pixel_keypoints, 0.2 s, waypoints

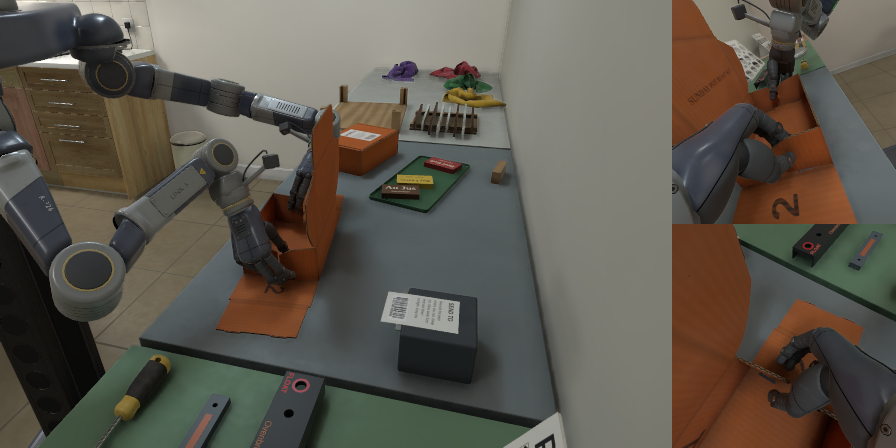R -96 78 893, 51 55 66, 5 75 -66, 35, tips 15 22 124, 24 72 125, 6 72 125, -10 41 64, -22 40 57. L -95 -43 1099, -30 94 14, -1 -15 99, 0, tips 17 -41 123, 26 -52 125, 7 -53 127, -10 -43 56, -22 -41 51. Base. Camera 539, -1 -88 -48

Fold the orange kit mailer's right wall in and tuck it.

R411510500451543498450574503t500500500i500500500m500500500r500500502l500499503 L475407506460478506460479506t502474488i494514494m498517490r500500500l500500500 B500500500
